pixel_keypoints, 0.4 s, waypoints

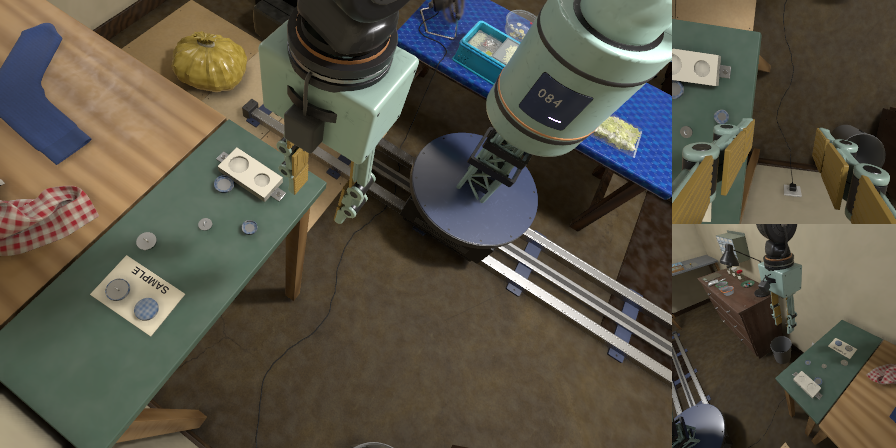R -20 -45 558, -10 43 90, 83 54 -16, 66. Camera 712, 11 -42 -90

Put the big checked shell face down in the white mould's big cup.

R402323684389378648430419654
